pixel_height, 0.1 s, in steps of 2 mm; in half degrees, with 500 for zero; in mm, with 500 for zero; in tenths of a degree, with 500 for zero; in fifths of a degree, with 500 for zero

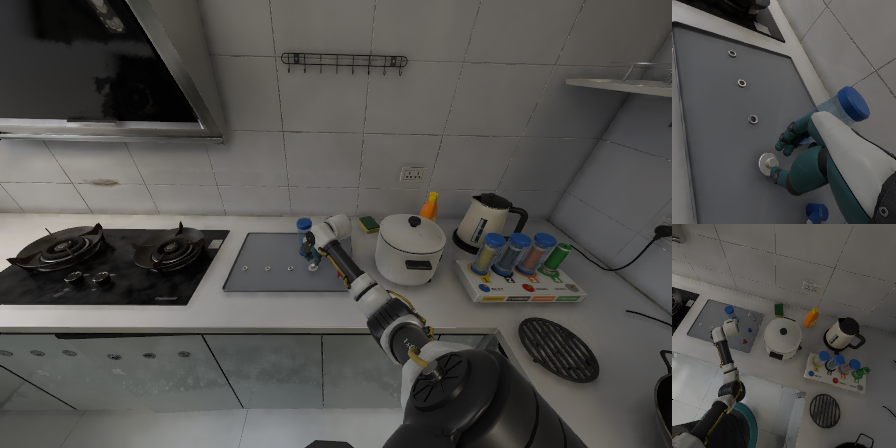R -70 612 628, 0 100 0, -70 0 71, 22, tips 15 28 124, 23 65 125, 7 65 125, -10 40 67, -21 39 59. Base. Head -45 34. Camera 1465, 1 58 81, 100 -2 0

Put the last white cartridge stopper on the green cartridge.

R312259426500500500499t501499500i500500500m500500500r500500500l500500500 B500500500 E500500
